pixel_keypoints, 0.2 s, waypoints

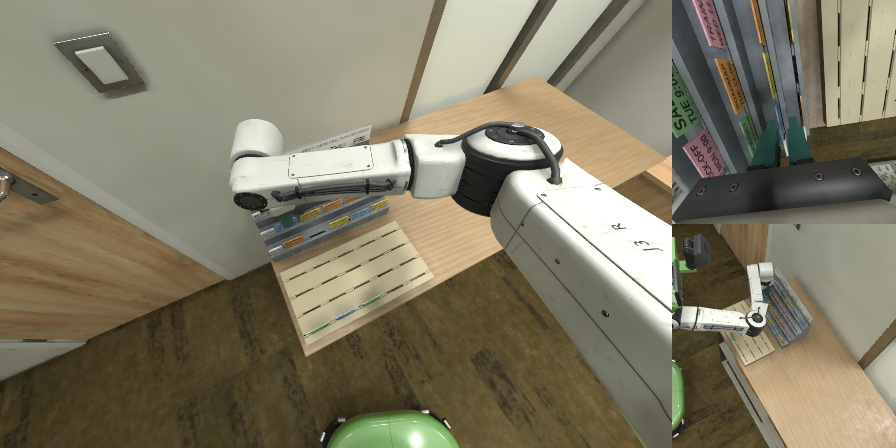R -126 -15 562, 0 46 89, 44 80 -42, 16. Base. Head -4 62. Camera 596, 0 -47 -88

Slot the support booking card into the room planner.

R469477394472507416478526414 B499500500 E495499
